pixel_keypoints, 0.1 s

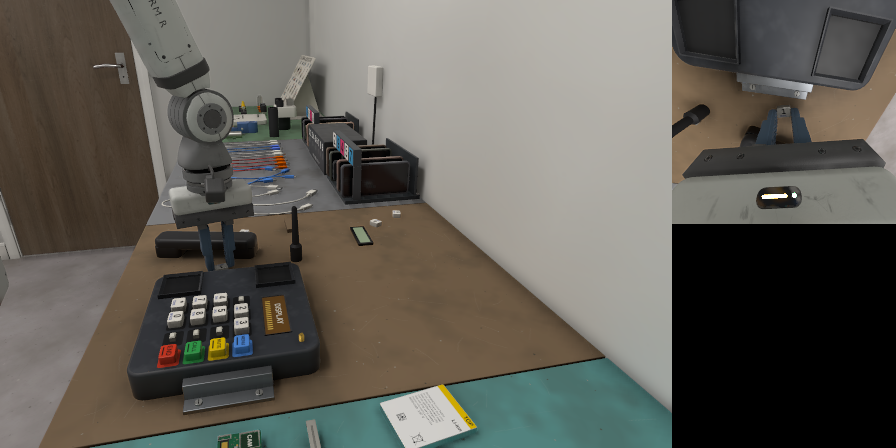R -183 56 663, 0 91 41, -90 18 -40, 20. Base. Camera 339, 0 -92 -40

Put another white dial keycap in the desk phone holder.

R371420482392528483371535483 B500500500
